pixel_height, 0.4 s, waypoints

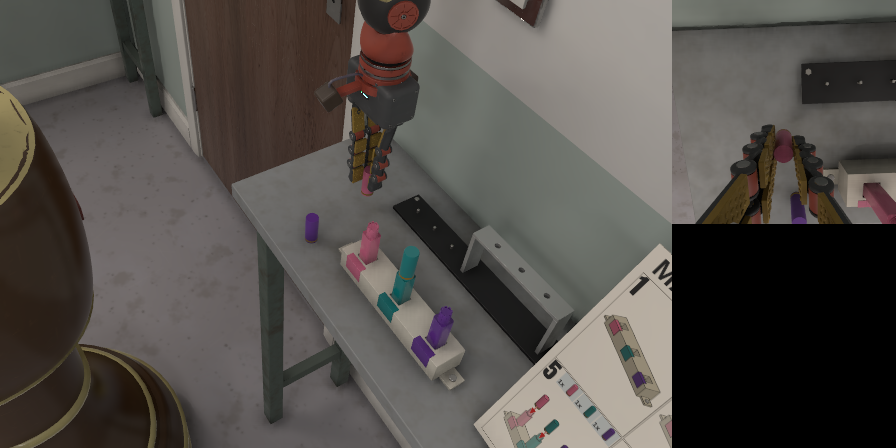R 93 658 669, 1 100 0, 54 -1 -84, 16. Base. Camera 729, 5 76 65, 100 -7 0

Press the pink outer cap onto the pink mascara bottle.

R377172165500500500492 B500500500
